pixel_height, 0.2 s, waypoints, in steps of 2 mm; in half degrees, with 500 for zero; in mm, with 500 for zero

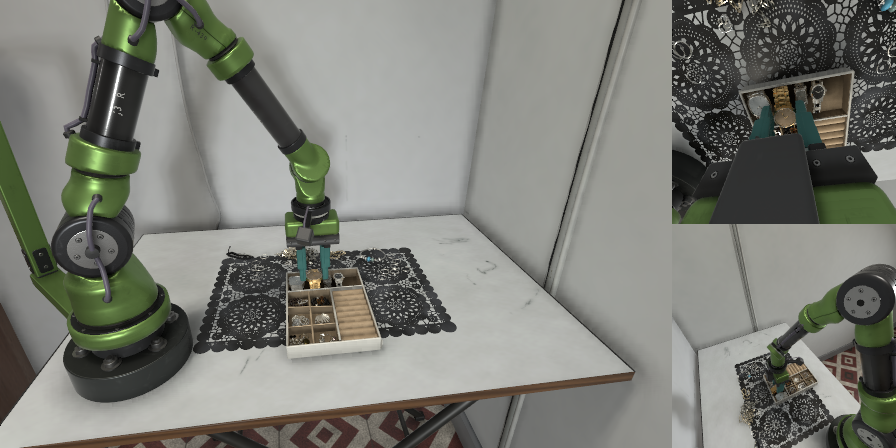R -46 389 605, 0 100 6, 99 -1 13, 32. Camera 1156, 0 43 90, 100 1 0

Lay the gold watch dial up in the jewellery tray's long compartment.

R313275379501501501495
